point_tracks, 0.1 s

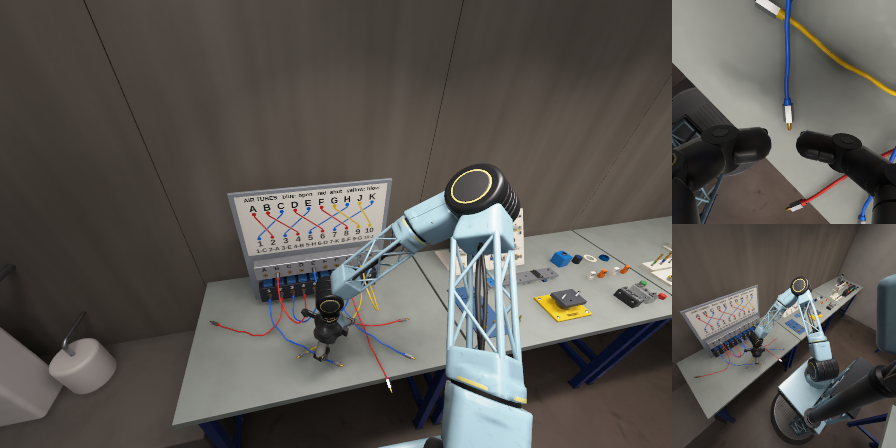R -22 429 925, -1 81 58, 48 -51 72, 19, tips 0 -22 158, 30 125 157, 0 20 160, -30 125 157. Base. Head -9 36. Camera 1003, 0 -81 -58
0: (328.5, 325.4, 0.855)
1: (325.9, 350.2, 0.911)
2: (331.4, 340.9, 0.939)
3: (0.000, -0.022, 0.158)
4: (0.030, 0.125, 0.157)
5: (0.000, 0.020, 0.160)
6: (-0.030, 0.125, 0.157)
base: (0.000, 0.000, 0.000)
head: (-0.151, 0.621)

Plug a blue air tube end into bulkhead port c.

0: (328.5, 325.8, 0.857)
1: (325.9, 350.4, 0.913)
2: (331.3, 341.3, 0.941)
3: (0.000, -0.023, 0.158)
head: (-0.154, 0.622)
